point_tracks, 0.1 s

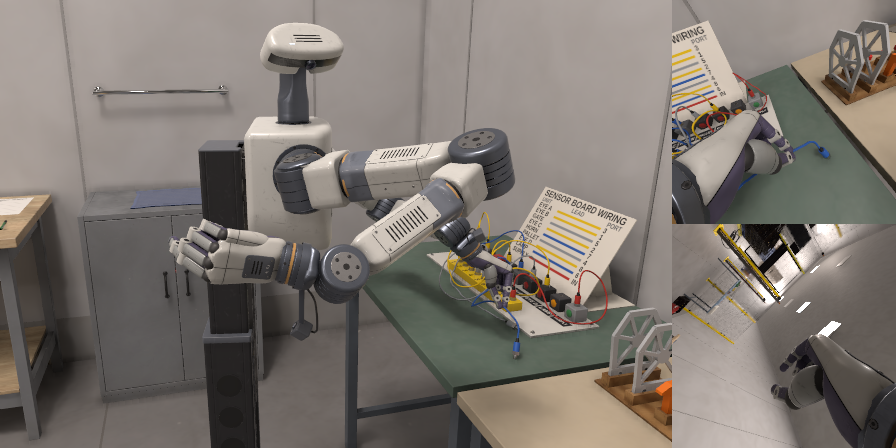R -210 24 816, -80 -40 45, -55 16 -82, 12, tips 15 28 125, 15 66 125, 6 44 74, -10 40 66, -22 39 59. L 410 196 1433, 10 99 -8, -96 7 -26, 0, tips 18 -40 125, 20 -52 126, 6 -45 63, -10 -43 56, -22 -41 51. Base. Camera 710, 0 -96 -29
0: (248.5, 277.3, 0.761)
1: (195.1, 237.6, 0.829)
2: (177.8, 241.8, 0.802)
3: (0.015, 0.028, 0.125)
4: (0.015, 0.066, 0.125)
5: (0.006, 0.044, 0.074)
6: (-0.010, 0.040, 0.066)
7: (-0.022, 0.039, 0.059)
10: (494.7, 253.7, 1.442)
11: (496.8, 302.3, 1.430)
12: (504.0, 301.4, 1.435)
13: (0.018, -0.040, 0.125)
14: (0.020, -0.052, 0.126)
15: (0.006, -0.045, 0.063)
16: (-0.010, -0.043, 0.056)
17: (-0.022, -0.041, 0.051)
base: (0.000, 0.000, 0.000)

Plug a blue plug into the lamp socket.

0: (248.5, 277.4, 0.761)
1: (195.1, 237.7, 0.829)
2: (177.7, 242.0, 0.802)
7: (-0.021, 0.039, 0.059)
10: (490.5, 256.9, 1.465)
11: (492.6, 304.8, 1.453)
12: (499.6, 303.9, 1.458)
13: (0.016, -0.056, 0.119)
14: (0.019, -0.037, 0.120)
15: (0.006, -0.044, 0.063)
16: (-0.011, -0.042, 0.056)
17: (-0.021, -0.041, 0.052)
